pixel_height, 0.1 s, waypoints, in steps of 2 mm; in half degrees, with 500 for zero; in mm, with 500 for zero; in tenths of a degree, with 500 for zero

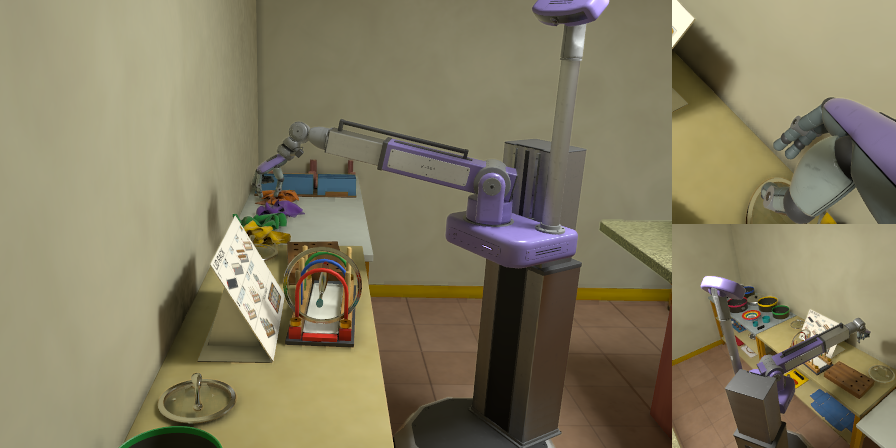R -217 538 2088, 0 100 0, -98 0 -19, 36, tips 14 22 122, 24 73 123, 6 73 122, -8 31 78, -18 32 70. Base. Camera 1659, 1 29 96, 100 -2 0

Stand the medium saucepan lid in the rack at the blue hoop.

R267192561500501500501t500500500i500499500m500500500r500500499l500500499 B493447500
